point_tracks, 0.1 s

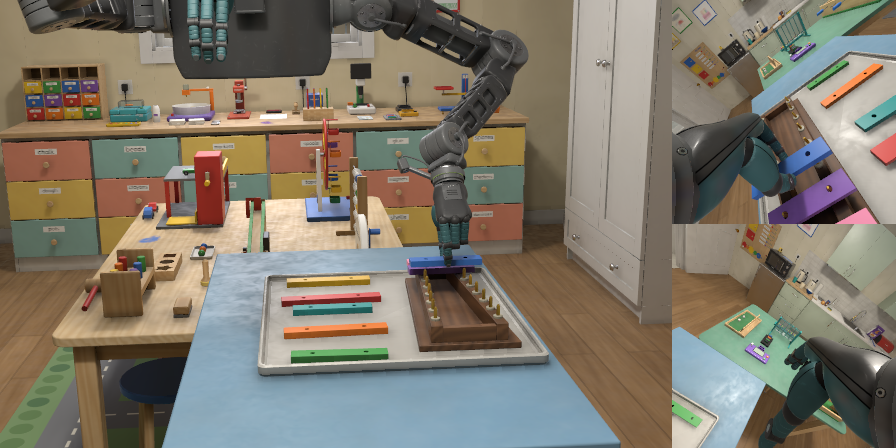R -169 -251 1268, 2 97 24, 6 24 -97, 96, tips 15 -12 123, 21 106 124, 4 106 125, -13 107 122. L 207 61 1640, 3 97 23, -7 -23 97, 12, tips 15 -28 124, 15 -64 126, 7 -45 63, -11 -43 56. Camera 555, -2 -97 -24
0: (213.7, -35.7, 1.239)
1: (221.1, 48.5, 1.324)
2: (215.4, 52.3, 1.212)
3: (0.015, -0.012, 0.123)
4: (0.021, 0.106, 0.124)
5: (0.004, 0.106, 0.125)
6: (-0.013, 0.107, 0.122)
10: (445.0, 193.1, 1.612)
11: (443.6, 253.4, 1.655)
12: (446.7, 258.0, 1.625)
13: (0.015, -0.028, 0.124)
14: (0.015, -0.064, 0.126)
15: (0.007, -0.045, 0.063)
16: (-0.011, -0.043, 0.056)

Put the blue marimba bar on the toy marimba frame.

0: (213.8, -35.7, 1.239)
1: (221.1, 48.5, 1.324)
2: (215.5, 52.3, 1.212)
10: (444.8, 194.2, 1.613)
11: (444.0, 255.4, 1.650)
12: (446.0, 258.2, 1.630)
13: (0.016, -0.041, 0.122)
14: (0.017, -0.051, 0.122)
